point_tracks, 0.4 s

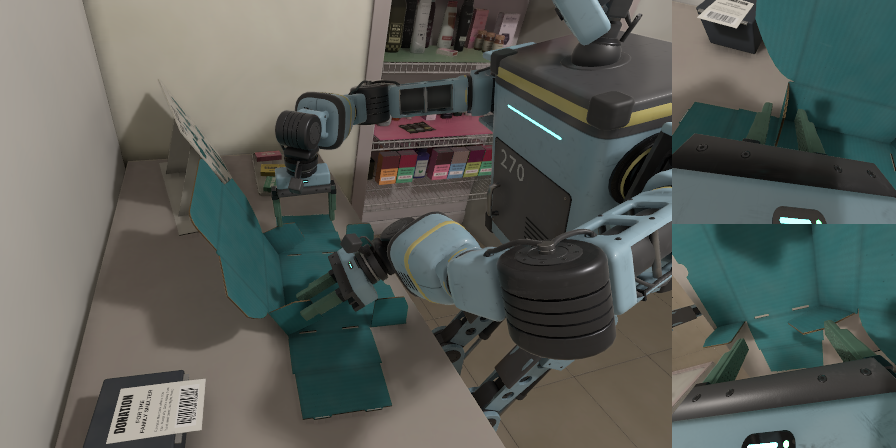R -68 -15 886, 2 81 59, -98 12 -13, 107. L -53 144 703, -84 53 9, -25 -54 81, 33. Base. Camera 1459, 7 -82 -56
0: (301.1, 169.4, 0.815)
1: (332.6, 213.0, 0.894)
2: (276.8, 219.7, 0.878)
10: (362.3, 268.5, 0.692)
11: (302.8, 293.1, 0.724)
12: (308.4, 313.9, 0.681)
base: (0.000, 0.000, 0.000)

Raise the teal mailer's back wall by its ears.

0: (311.5, 176.1, 0.830)
1: (349.6, 213.4, 0.905)
2: (295.0, 227.2, 0.900)
10: (403.5, 251.8, 0.678)
11: (343.0, 278.3, 0.719)
12: (350.9, 300.0, 0.674)
